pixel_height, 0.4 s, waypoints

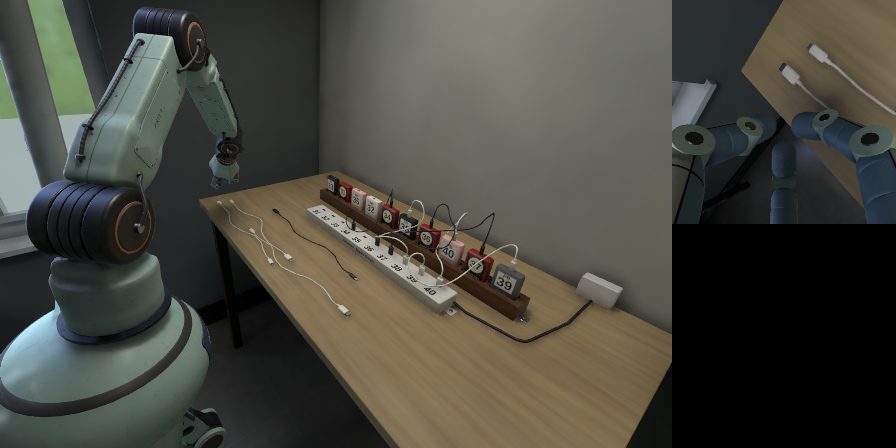R -399 432 1090, -37 76 54, 51 65 -56, 14, tips 0 -15 147, 13 7 146, -13 8 146. Base. Camera 556, 2 48 88, 100 -3 0

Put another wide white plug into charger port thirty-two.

R215194061502510512499t500500500i500500500m500500500
